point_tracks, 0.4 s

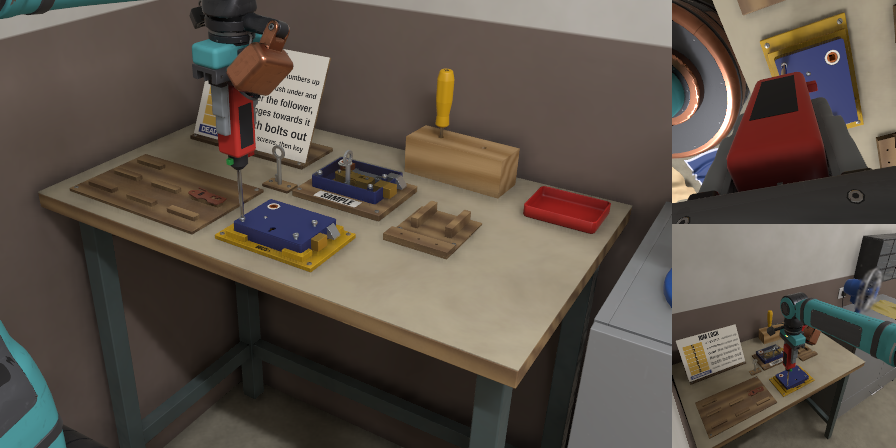R -144 -149 1101, -2 87 49, 61 -38 69, 42. Camera 582, 0 -88 -47
0: (231.0, 37.3, 1.042)
1: (219.9, 126.0, 1.079)
2: (250.1, 113.6, 1.122)

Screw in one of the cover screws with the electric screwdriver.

0: (231.5, 42.4, 1.046)
1: (223.1, 129.5, 1.087)
2: (248.2, 119.0, 1.123)
